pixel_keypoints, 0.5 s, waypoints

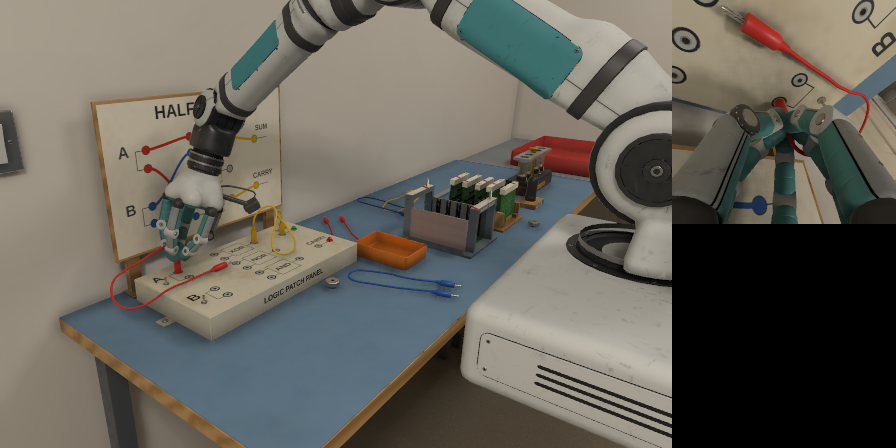R -274 49 890, -31 94 12, -76 -17 -63, 6, tips 0 -8 146, 7 0 144, 7 10 149, -7 11 149, -7 0 144. Base. Camera 440, 1 -94 -35

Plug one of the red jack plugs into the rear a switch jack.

R363442499357541507331536491t500485498i510494501m507508500r494508501l490494502 B500500500
